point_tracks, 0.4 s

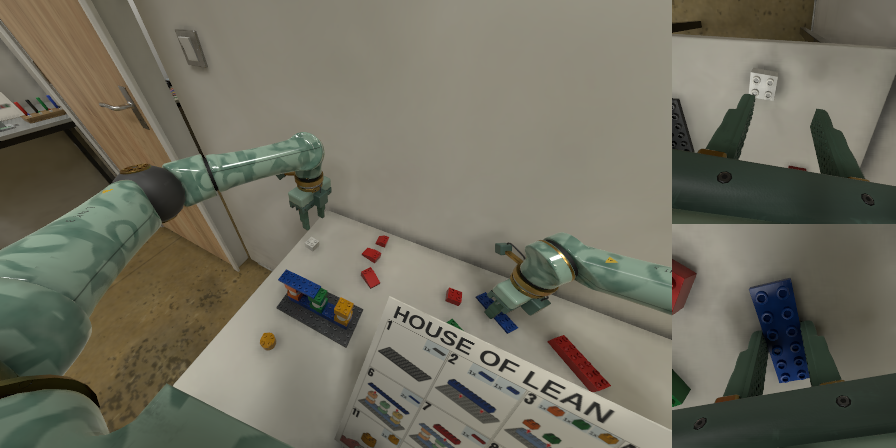R 388 206 539, 1 70 71, 93 -26 25, 31. L -64 -13 643, 1 70 72, 63 -56 54, 52. Base. Camera 1301, 0 -70 -71
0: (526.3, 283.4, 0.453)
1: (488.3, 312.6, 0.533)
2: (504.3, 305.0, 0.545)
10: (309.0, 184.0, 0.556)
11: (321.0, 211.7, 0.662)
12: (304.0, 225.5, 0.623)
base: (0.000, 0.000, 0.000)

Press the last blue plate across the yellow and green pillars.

0: (527.7, 282.6, 0.450)
1: (494.2, 309.7, 0.533)
2: (500.5, 306.7, 0.538)
10: (309.1, 184.0, 0.556)
11: (321.1, 211.7, 0.662)
12: (304.1, 225.4, 0.623)
